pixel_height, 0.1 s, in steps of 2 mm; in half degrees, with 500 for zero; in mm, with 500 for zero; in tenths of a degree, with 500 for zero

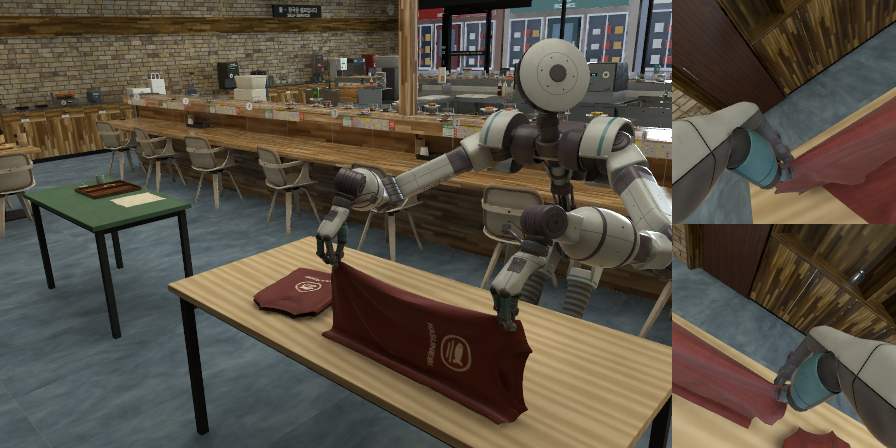R -26 646 1657, 5 100 5, -72 7 -69, 0, tips 23 49 153, 31 67 155, 4 58 153. L 391 647 1227, 5 100 5, 72 -7 69, 0, tips 22 -44 154, 30 -64 155, 6 -65 154. Base. Camera 909, -1 30 95, 100 4 0

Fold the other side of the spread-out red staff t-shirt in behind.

R333259132500500500500t504536483i498474487m503491495 L507319132500500500501t504458481i497528487m501511494 B500500500
